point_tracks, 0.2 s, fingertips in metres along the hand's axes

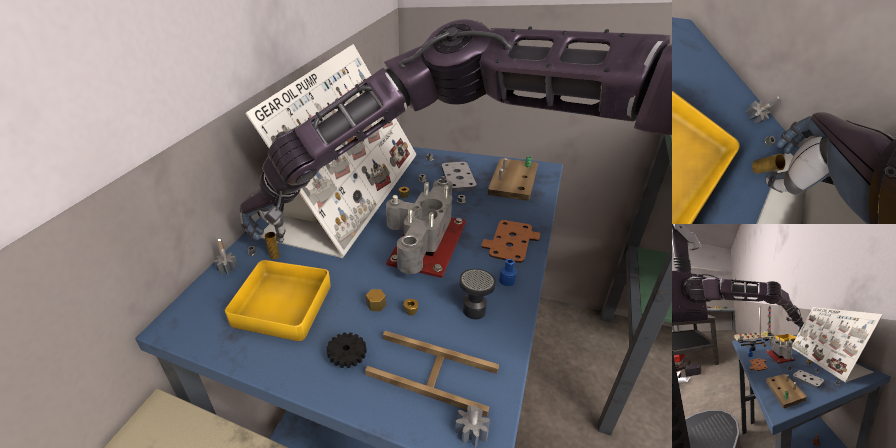R -122 19 809, 17 71 69, -90 -18 41, 33, tips 13 16 104, 20 62 105, 6 62 105, -8 34 55, -17 33 50. Base. Camera 518, -10 -82 -57
0: (247.2, 182.5, 0.727)
1: (280.0, 236.4, 0.799)
2: (255.3, 230.8, 0.820)
3 thumb: (0.013, 0.016, 0.104)
4 index: (0.020, 0.062, 0.105)
5 middle: (0.006, 0.062, 0.105)
6 ring: (-0.008, 0.034, 0.055)
7 little: (-0.017, 0.033, 0.050)
base: (0.000, 0.000, 0.000)

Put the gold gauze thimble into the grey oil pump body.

0: (247.9, 183.3, 0.729)
1: (280.4, 237.0, 0.800)
2: (255.8, 231.4, 0.822)
5 middle: (0.006, 0.063, 0.105)
6 ring: (-0.008, 0.033, 0.055)
